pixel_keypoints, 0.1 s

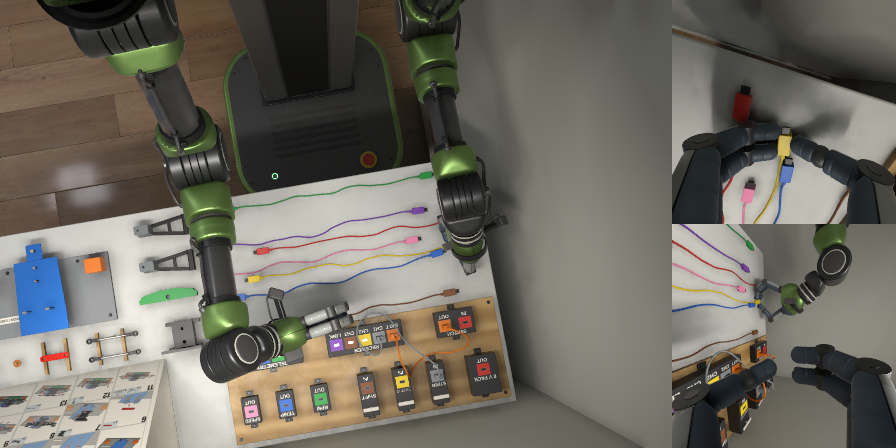R 22 156 1239, 91 -29 28, 23 -20 -95, 13, tips 0 -16 129, 12 15 131, -12 15 131. L 237 38 1404, 0 8 100, 36 93 -8, 9, tips 0 14 129, 12 -12 131, -12 -13 131. Base. Camera 1401, 0 -8 -100

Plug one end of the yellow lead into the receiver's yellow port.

R448664500509631502514629498t500500500i500500500m500500500 L628521502618533502614520501t500495498i500503498m500505498 B500500500
